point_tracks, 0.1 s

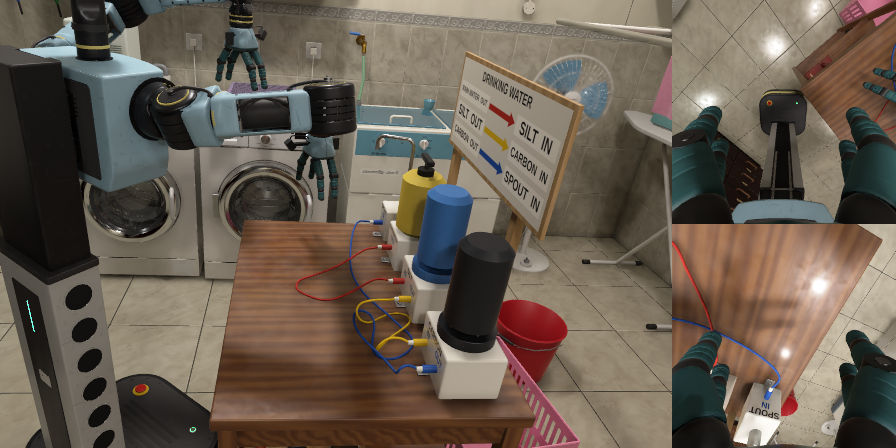R -51 -102 1291, -9 89 45, -47 -44 76, 112, tips 19 -66 131, 19 66 131, -19 66 131, -19 -66 131. L -252 -382 1338, -8 89 45, 81 32 -49, 112, tips 19 66 131, 19 -66 131, -19 -66 131, -19 66 131. Base. Camera 652, 8 -89 -45
0: (318.6, 138.4, 1.236)
1: (326.9, 193.5, 1.240)
2: (304.1, 174.1, 1.341)
3: (0.019, -0.066, 0.131)
4: (0.019, 0.066, 0.131)
5: (-0.019, 0.066, 0.131)
6: (-0.019, -0.066, 0.131)
10: (240.1, 31.6, 1.285)
11: (258.4, 84.0, 1.306)
12: (222.7, 75.0, 1.370)
13: (0.019, 0.066, 0.131)
14: (0.019, -0.066, 0.131)
15: (-0.019, -0.066, 0.131)
16: (-0.019, 0.066, 0.131)
base: (0.000, 0.000, 0.000)

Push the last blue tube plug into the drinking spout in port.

0: (317.8, 137.0, 1.235)
1: (326.5, 192.1, 1.238)
2: (303.1, 173.4, 1.338)
5: (-0.019, 0.067, 0.131)
10: (240.2, 31.6, 1.285)
11: (258.5, 84.0, 1.306)
12: (222.8, 75.0, 1.370)
